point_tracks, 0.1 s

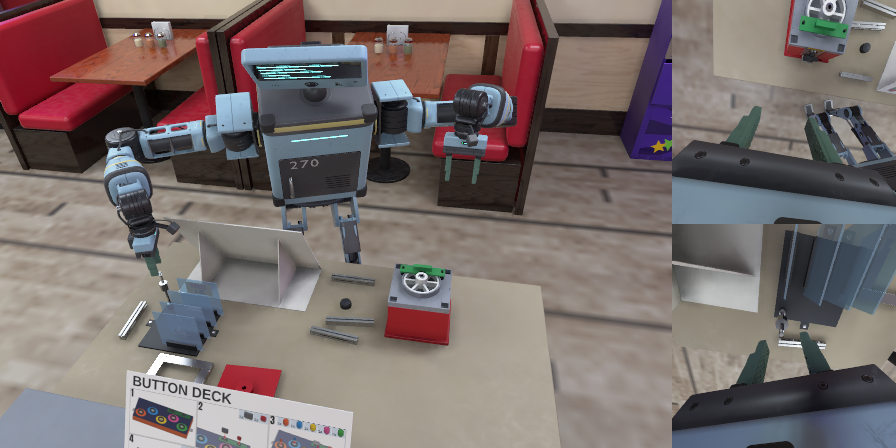R -511 118 1417, 4 81 58, 16 57 -81, 44. L 350 -131 1404, -1 89 45, -96 -14 26, 62. Base. Camera 1074, -5 -81 -58
0: (143.4, 230.6, 1.348)
1: (155.9, 257.6, 1.443)
2: (152.9, 272.0, 1.392)
10: (465.2, 134.8, 1.350)
11: (445.2, 174.8, 1.414)
12: (474.9, 178.1, 1.393)
base: (0.000, 0.000, 0.000)

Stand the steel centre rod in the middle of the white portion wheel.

0: (146.3, 233.5, 1.356)
1: (158.6, 260.1, 1.452)
2: (155.8, 274.6, 1.400)
10: (465.2, 134.9, 1.350)
11: (445.2, 174.9, 1.414)
12: (474.9, 178.2, 1.393)
